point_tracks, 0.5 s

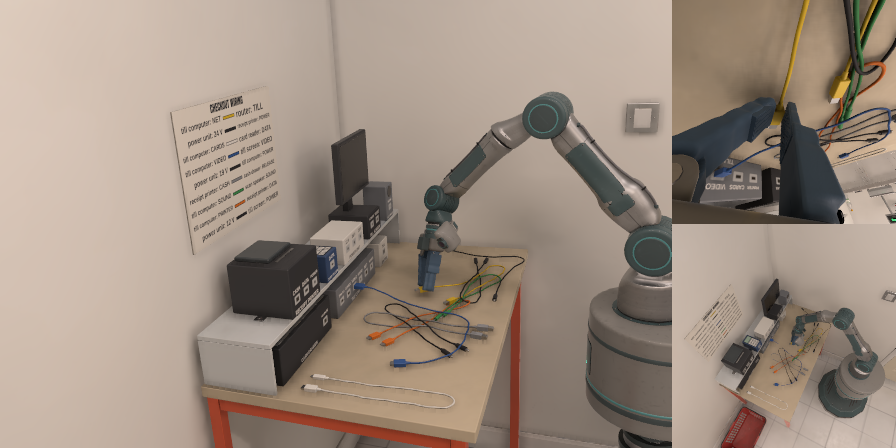R 258 176 1784, -17 98 -5, 31 1 -95, 12. Base. Camera 1594, -8 -95 -31
0: (433.4, 243.5, 1.790)
1: (424.0, 284.9, 1.800)
2: (429.2, 286.1, 1.769)
base: (0.000, 0.000, 0.000)

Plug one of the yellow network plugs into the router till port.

0: (428.0, 223.7, 1.872)
1: (416.6, 262.5, 1.884)
2: (417.6, 263.1, 1.864)
